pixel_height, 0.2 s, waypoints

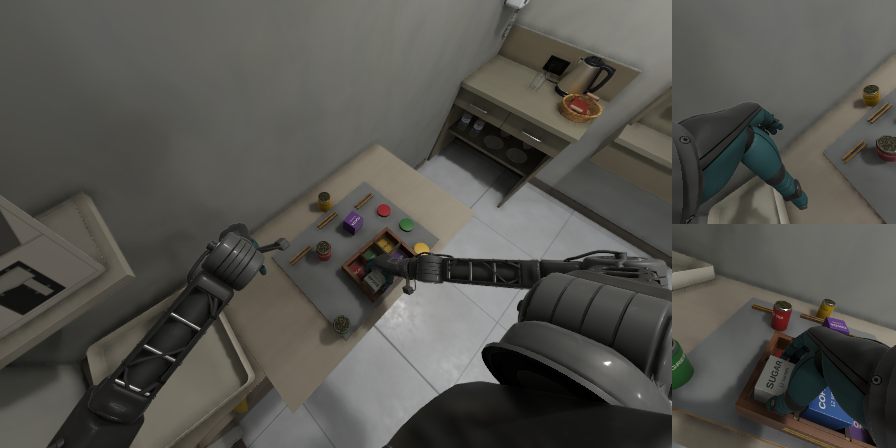R 138 841 235, -24 94 -23, -65 2 76, 55, tips 16 10 125, 24 80 126, 6 80 126, -10 43 57. L -210 570 228, 0 100 0, 55 0 -83, 96, tips 15 12 123, 21 -106 124, 4 -106 125, -13 -107 122. Base. Camera 927, 0 88 47, 100 0 0

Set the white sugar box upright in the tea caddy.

R375278088500500500506t500496500i500504500m500504500r500500500 L251251357 B500500500
